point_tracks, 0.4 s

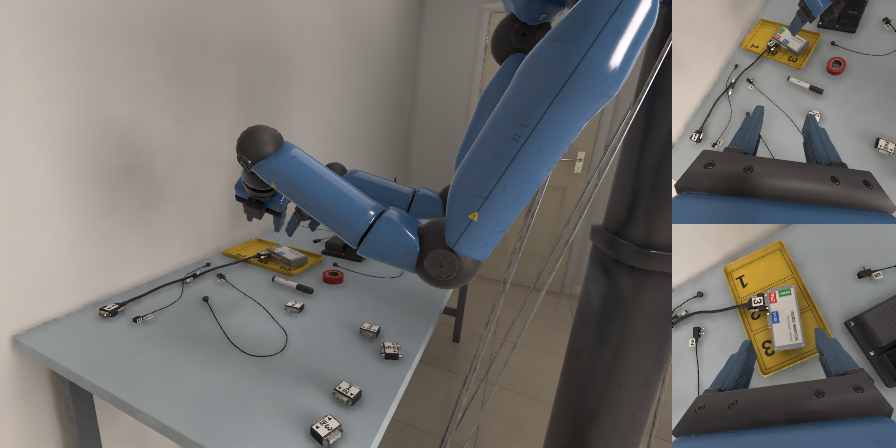R -105 13 1121, -45 63 64, 72 -16 67, 78. L -148 -11 773, -13 48 87, 93 37 -6, 52. Base. Camera 461, 3 -96 -28
0: (317.0, 201.3, 1.044)
1: (287.4, 230.2, 1.088)
2: (312.7, 224.8, 1.153)
10: (262.3, 185.5, 0.669)
11: (280.2, 224.2, 0.771)
12: (248.9, 211.6, 0.775)
base: (0.000, 0.000, 0.000)

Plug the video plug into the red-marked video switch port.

0: (320.0, 189.8, 1.027)
1: (289.9, 219.8, 1.071)
2: (315.4, 214.9, 1.136)
base: (0.000, 0.000, -0.001)
